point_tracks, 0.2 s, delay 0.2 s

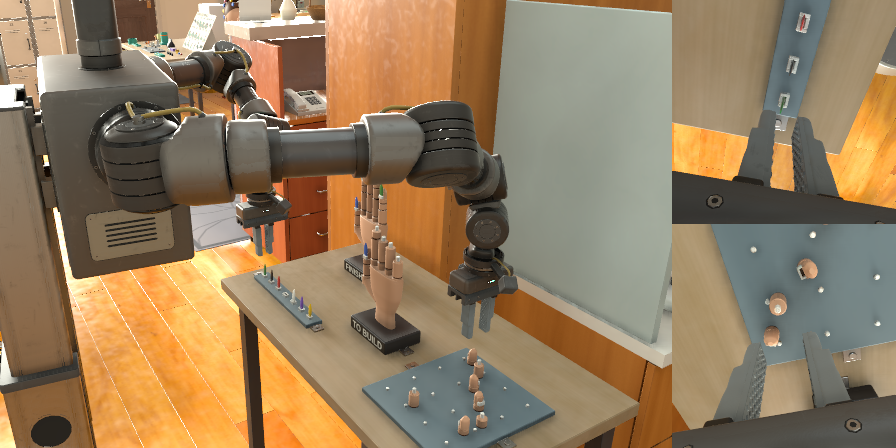R 255 188 1198, 0 92 40, -86 20 -47, 31. L -172 60 1571, 1 92 39, -86 21 -47, 15. Base. Camera 749, -1 -92 -39
0: (481.2, 267.9, 1.149)
1: (485.5, 322.6, 1.210)
2: (464.3, 330.3, 1.186)
10: (260.3, 201.3, 1.525)
11: (256.3, 249.9, 1.563)
12: (269.7, 246.6, 1.580)
base: (0.000, 0.000, 0.000)

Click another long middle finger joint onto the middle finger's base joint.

0: (485.5, 289.5, 1.156)
1: (490.5, 343.1, 1.215)
2: (469.5, 351.4, 1.191)
10: (260.3, 201.0, 1.525)
11: (256.2, 249.6, 1.563)
12: (269.6, 246.3, 1.580)
